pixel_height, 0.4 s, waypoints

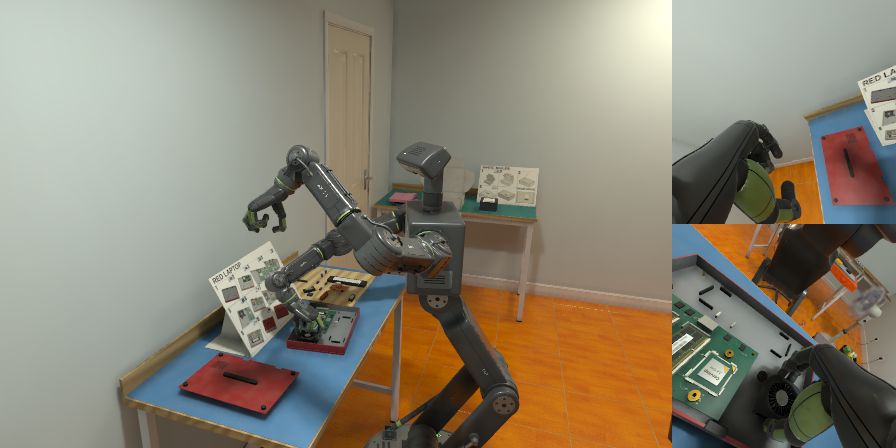R -102 839 1465, 0 100 1, 97 0 -23, 53, tips 15 11 125, 24 79 125, 6 80 124, -10 43 56, -22 42 51. L -184 373 1159, 1 100 -1, 100 -1 -2, 18, tips 17 -23 106, 17 -70 108, 6 -43 74, -10 -40 66, -22 -39 60. Base. Camera 877, 0 29 96, 100 0 0

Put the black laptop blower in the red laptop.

R307332038501502500485t502519498i499488498m500496500r500500500l500500500 L265233504500500500501t500500501i500500500m500500500r500500500l500500500 B500500500
